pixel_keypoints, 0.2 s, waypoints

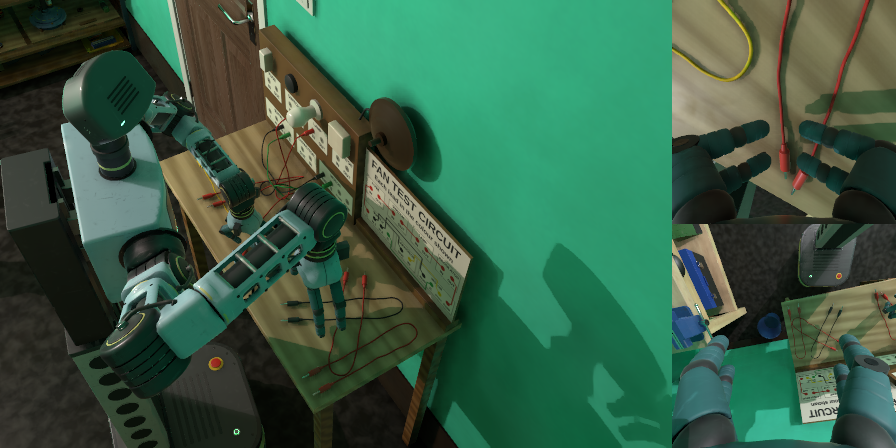R -32 122 1123, -2 63 77, -36 -72 58, 112, tips 19 -66 131, 19 66 131, -19 66 131, -19 -66 131. L -229 43 1726, 2 57 82, 94 27 -21, 24, tips 19 20 109, 19 -20 109, -19 -20 109, -19 20 109. Base. Camera 1382, 2 -63 -77

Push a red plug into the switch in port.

R480542500 L407486504419528505406522504t500498499i500503499m500503499r500497499 B500500500
